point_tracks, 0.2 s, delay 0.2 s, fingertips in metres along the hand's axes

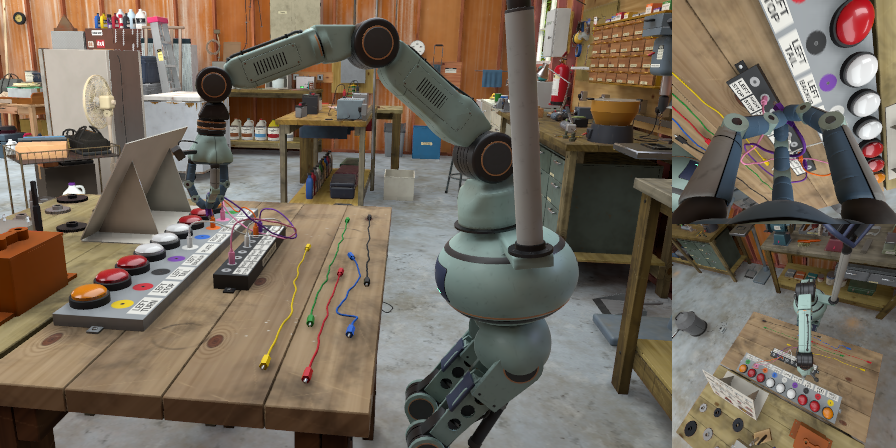R -275 -44 1230, -9 97 24, -45 -26 85, 1, tips 0 -4 142, 10 2 144, -10 2 144. Base. Camera 464, 1 -96 -27
0: (209.7, 147.2, 1.201)
1: (208.9, 203.8, 1.221)
2: (206.4, 201.6, 1.239)
3 thumb: (0.000, -0.004, 0.142)
4 index: (0.010, 0.002, 0.144)
5 middle: (-0.010, 0.002, 0.144)
base: (0.000, 0.000, 0.000)

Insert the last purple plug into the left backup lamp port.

0: (186.3, 162.7, 1.206)
1: (184.3, 214.1, 1.260)
2: (181.0, 201.7, 1.292)
3 thumb: (0.000, 0.014, 0.128)
4 index: (-0.022, -0.012, 0.118)
5 middle: (0.021, -0.013, 0.118)
